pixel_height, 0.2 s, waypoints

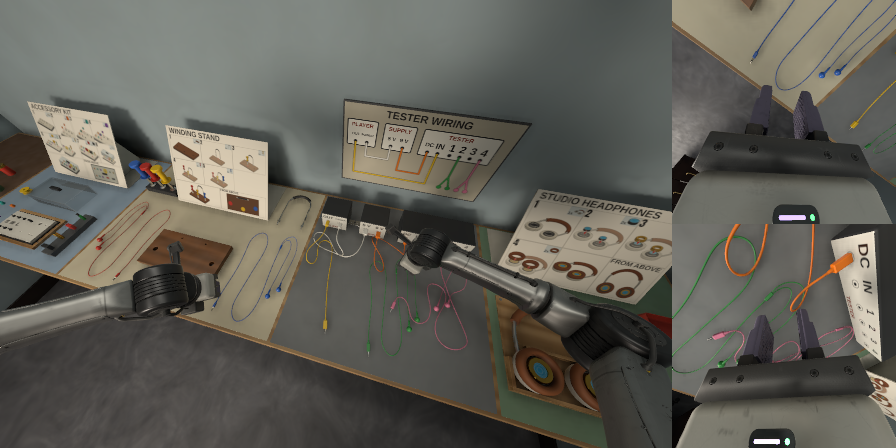R 224 635 316, 0 96 29, 59 -23 78, 32. L -322 556 190, -7 95 30, 97 -1 26, 30. Base. Head 0 54. Camera 735, 0 81 58, 100 0 0

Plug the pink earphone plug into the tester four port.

R406266100504461488500 L207290179 B500500500
